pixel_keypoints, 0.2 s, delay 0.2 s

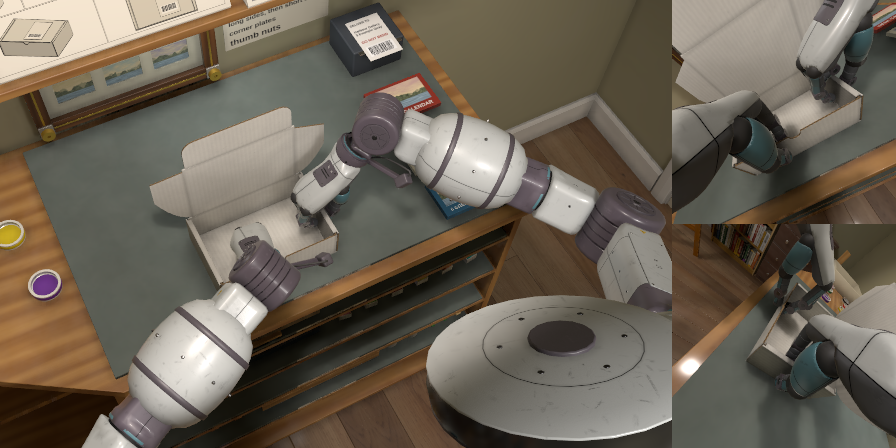R -31 -14 1644, -4 41 91, -89 40 -22, 0, tips 22 45 153, 24 73 152, 9 57 74. L -128 87 1566, 5 48 87, 44 77 -45, 0, tips 21 -48 153, 29 -69 155, 5 -68 154. Base. Camera 2261, 3 -52 -85

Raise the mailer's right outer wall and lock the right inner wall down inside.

R486439494492477495477487494t500490500i499510502m500499507 L419524500431582498424560502t500508500i500492500m500492500 B500500500
